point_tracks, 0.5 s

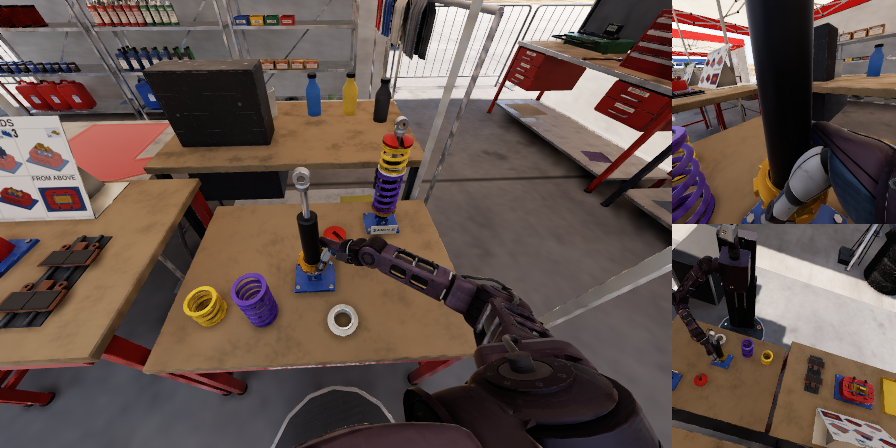R -76 104 656, -69 63 36, -41 -75 52, 81, tips 7 -3 104, 20 112 91, 3 104 102, -12 93 99, -31 82 89. Base. Head -17 48. Camera 1374, 0 -67 -74
0: (337.7, 233.6, 0.613)
1: (315.4, 273.6, 0.629)
2: (303.3, 244.9, 0.682)
3: (0.007, -0.003, 0.104)
4: (0.020, 0.112, 0.091)
5: (0.003, 0.104, 0.102)
6: (-0.012, 0.093, 0.099)
7: (-0.031, 0.082, 0.089)
base: (0.000, 0.000, 0.000)
head: (-0.300, 0.831)

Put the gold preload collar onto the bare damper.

0: (338.0, 236.8, 0.605)
1: (312.0, 274.1, 0.627)
2: (304.9, 244.1, 0.684)
3: (0.009, 0.020, 0.106)
4: (0.021, 0.111, 0.092)
5: (0.003, 0.103, 0.102)
6: (-0.010, 0.081, 0.102)
7: (-0.029, 0.074, 0.091)
